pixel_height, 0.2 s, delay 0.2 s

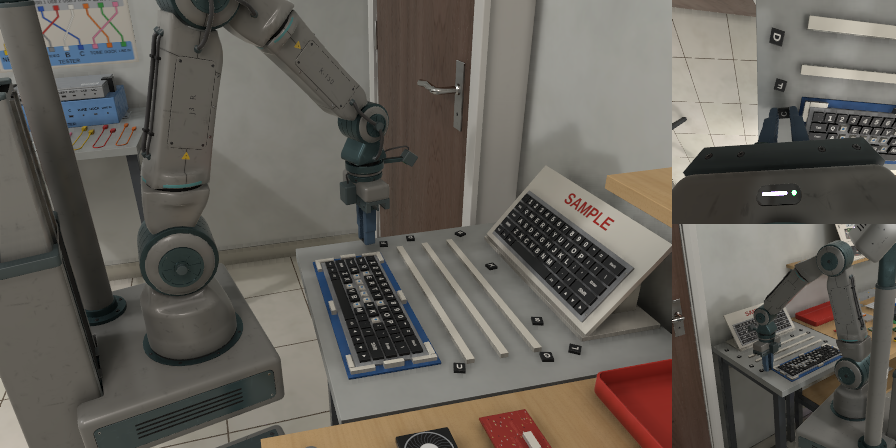R 35 487 943, 0 100 0, 36 0 -93, 16. Base. Camera 518, -2 44 90, 100 5 0

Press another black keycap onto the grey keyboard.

R360239047500568501496 B500500500
